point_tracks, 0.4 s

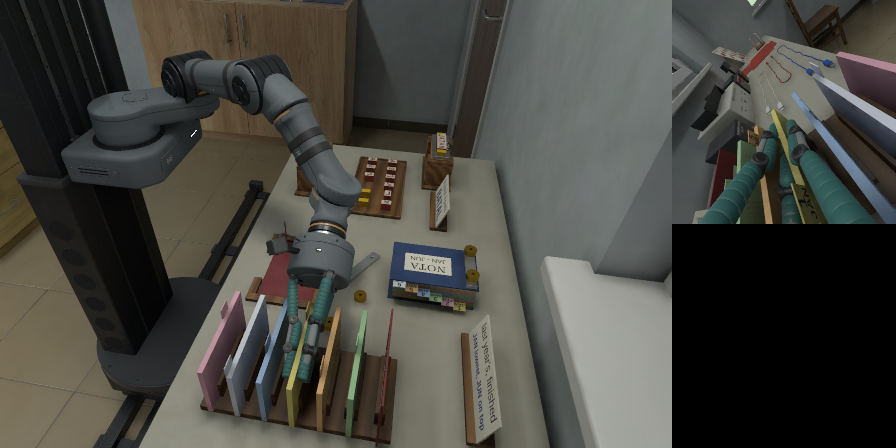R -52 209 635, -17 88 -43, -98 -13 12, 14. Base. Camera 655, 2 -78 -62
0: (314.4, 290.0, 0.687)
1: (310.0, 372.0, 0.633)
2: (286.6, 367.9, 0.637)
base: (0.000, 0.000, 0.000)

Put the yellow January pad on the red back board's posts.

0: (319.5, 246.5, 0.684)
1: (310.8, 324.4, 0.631)
2: (296.8, 322.2, 0.633)
